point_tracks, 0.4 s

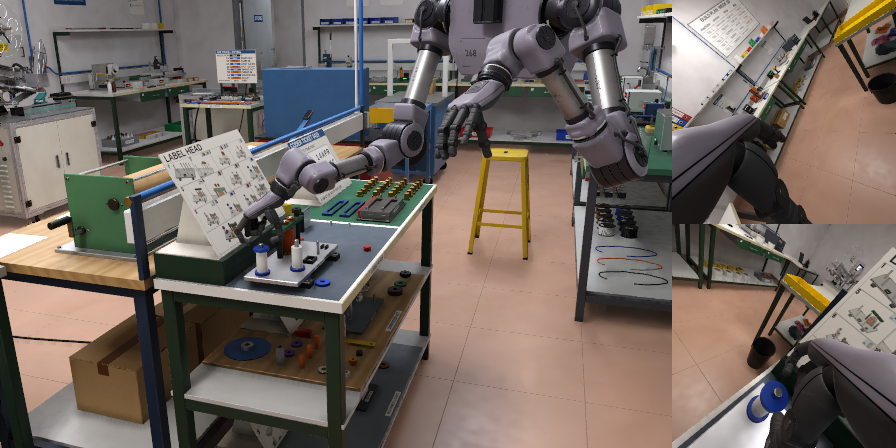R -191 52 1570, 4 97 22, -100 4 1, 30, tips 15 15 109, 24 77 110, 5 44 74, -11 40 66, -27 38 59. L 246 -137 1178, 1 100 9, 85 -6 53, 96, tips 15 12 123, 26 -105 124, 5 -106 125, -16 -106 122, -40 -102 103. Base. Camera 1424, -2 -95 -30
0: (256.8, 197.0, 1.543)
1: (269.9, 243.1, 1.570)
2: (250.1, 243.9, 1.570)
3: (0.015, 0.015, 0.109)
4: (0.024, 0.077, 0.110)
5: (0.005, 0.044, 0.074)
6: (-0.011, 0.040, 0.066)
7: (-0.027, 0.038, 0.059)
10: (464.4, 87.2, 1.167)
11: (486.0, 151.1, 1.209)
12: (441.1, 151.2, 1.147)
13: (0.015, 0.012, 0.123)
14: (0.026, -0.105, 0.124)
15: (0.005, -0.106, 0.125)
16: (-0.016, -0.106, 0.122)
17: (-0.040, -0.102, 0.103)
base: (0.000, 0.000, 0.000)

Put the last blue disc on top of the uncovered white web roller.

0: (256.1, 186.9, 1.536)
1: (269.4, 233.4, 1.562)
2: (249.4, 234.2, 1.563)
3: (0.016, 0.015, 0.109)
4: (0.023, 0.077, 0.109)
